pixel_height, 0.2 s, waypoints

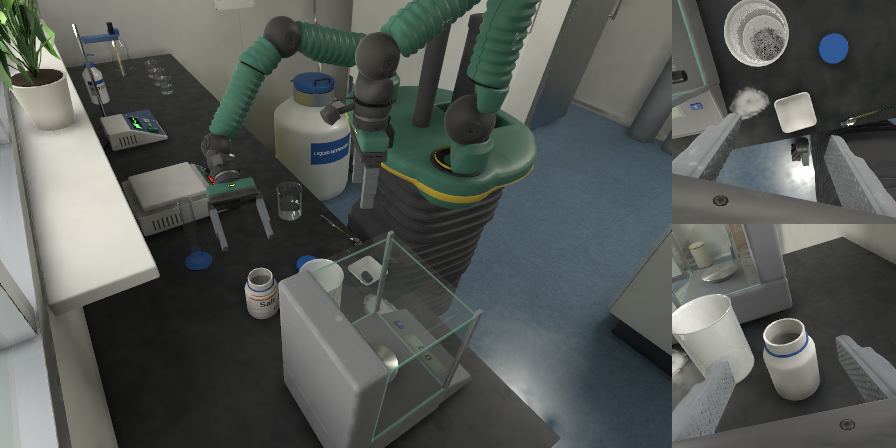R -170 635 684, 39 42 -82, -90 0 -43, 94. L 79 476 672, 0 100 0, -15 0 99, 78. Base. Camera 780, 3 65 76, 100 -5 0

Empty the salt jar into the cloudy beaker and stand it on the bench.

done
